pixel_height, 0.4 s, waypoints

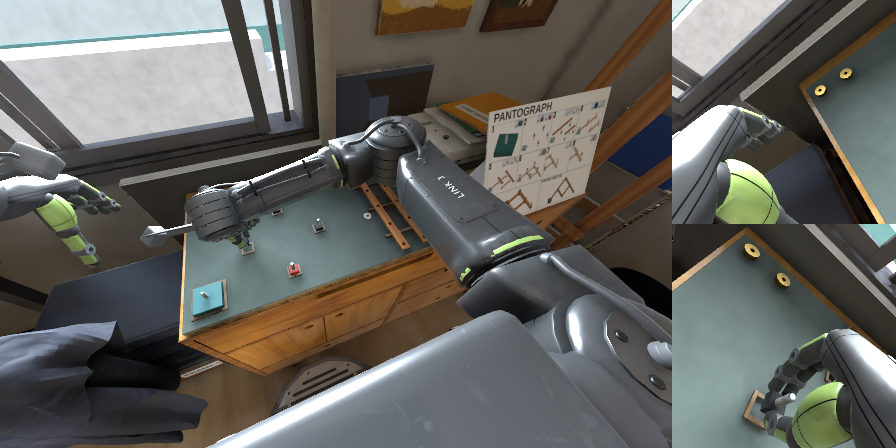R -223 446 311, 2 100 0, -35 1 94, 15, tips 15 32 124, 24 62 125, 7 62 125, -10 43 56, -22 41 51. L -384 294 222, 0 100 0, 36 0 -93, 96, tips 15 12 123, 21 -106 124, 4 -106 125, -13 -107 122, -28 -104 102. Base. Head -21 51. Camera 500, 0 78 63, 100 0 0

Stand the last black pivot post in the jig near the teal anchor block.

R244242040493501486485t501513496i499493498m500493497r500500500l500500500 L100230206500500500500 B500500500 E501500
